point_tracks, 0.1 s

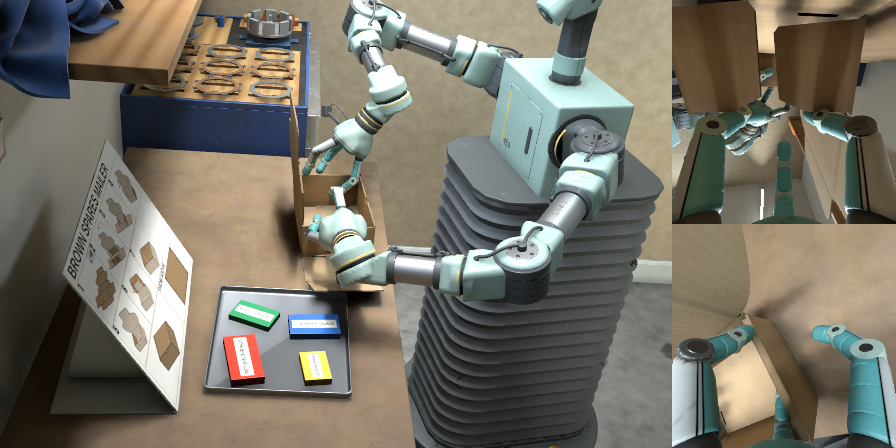R -32 -107 1845, -63 70 33, 65 24 72, 72, tips 0 -45 147, 38 22 147, -38 19 146. L -6 -25 1647, -17 -40 90, -87 49 5, 49, tips 0 33 146, 28 -16 146, -28 -16 147. Base. Camera 1787, 8 -85 -52
0: (355.1, 135.2, 1.805)
1: (306.8, 169.0, 1.811)
2: (334.3, 180.8, 1.878)
3: (0.000, -0.045, 0.147)
4: (0.038, 0.022, 0.147)
5: (-0.038, 0.019, 0.146)
10: (343.0, 235.2, 1.539)
11: (316.9, 218.8, 1.649)
12: (347.2, 201.8, 1.646)
13: (0.000, 0.033, 0.146)
14: (0.028, -0.016, 0.146)
15: (-0.028, -0.016, 0.147)
base: (0.000, 0.000, 0.000)

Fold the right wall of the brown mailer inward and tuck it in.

0: (354.1, 139.4, 1.811)
1: (307.0, 173.8, 1.822)
2: (334.6, 184.8, 1.884)
3: (0.000, -0.043, 0.147)
5: (-0.032, 0.026, 0.146)
10: (342.3, 240.6, 1.545)
11: (314.3, 225.1, 1.655)
12: (348.5, 205.6, 1.651)
13: (0.000, 0.040, 0.148)
14: (0.038, -0.014, 0.147)
15: (-0.029, -0.016, 0.147)
